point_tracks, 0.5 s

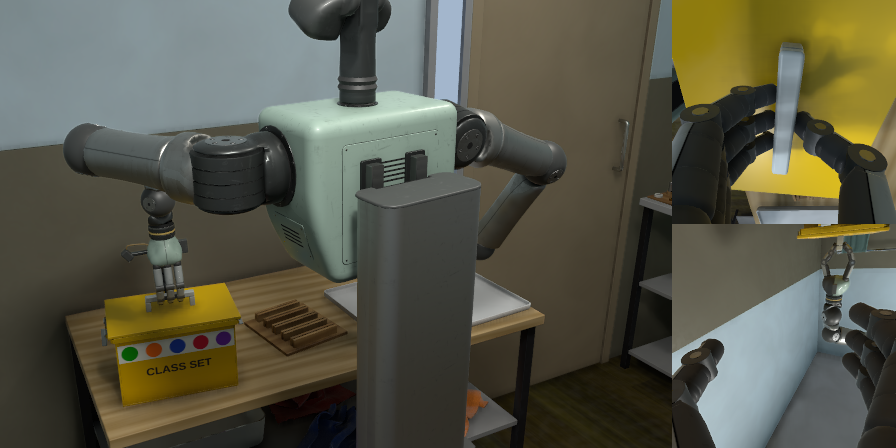R 77 58 1845, -100 1 0, 1 34 -94, 102, tips 0 -61 145, 23 59 147, 0 59 147, -23 59 147. L -393 167 1689, 4 95 31, -33 -28 90, 10, tips 0 15 144, 23 -13 146, 0 -13 146, -23 -13 146. Base. Camera 963, -1 -94 -35
0: (411.2, 245.2, 1.845)
1: (363.7, 237.1, 1.902)
2: (365.8, 254.8, 1.788)
3: (0.000, -0.061, 0.145)
4: (0.023, 0.059, 0.147)
5: (0.000, 0.059, 0.147)
6: (-0.023, 0.059, 0.147)
10: (162.8, 246.1, 1.652)
11: (167.8, 291.5, 1.703)
12: (169.4, 296.2, 1.676)
13: (0.000, 0.015, 0.144)
14: (0.023, -0.013, 0.146)
15: (0.000, -0.013, 0.146)
16: (-0.023, -0.013, 0.146)
base: (0.000, 0.000, 0.000)

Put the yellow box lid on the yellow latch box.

0: (411.3, 245.1, 1.845)
1: (363.8, 237.1, 1.902)
2: (365.9, 254.7, 1.787)
10: (163.1, 247.9, 1.654)
11: (168.3, 293.9, 1.700)
12: (169.3, 297.1, 1.682)
13: (0.000, -0.010, 0.131)
14: (0.023, 0.003, 0.139)
15: (0.000, 0.002, 0.139)
16: (-0.023, 0.002, 0.140)
